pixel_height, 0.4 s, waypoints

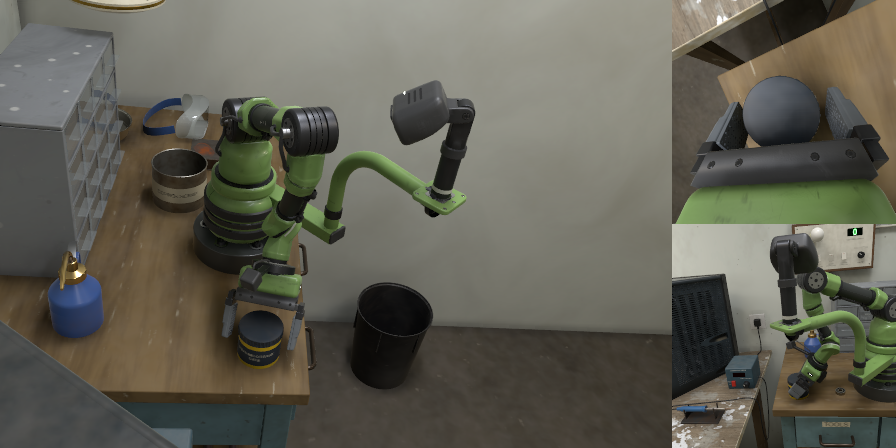R -12 739 707, -7 81 -58, -99 0 13, 94. Camera 779, 9 58 81, 99 -15 0

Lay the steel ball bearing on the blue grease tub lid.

R257308099520497478500
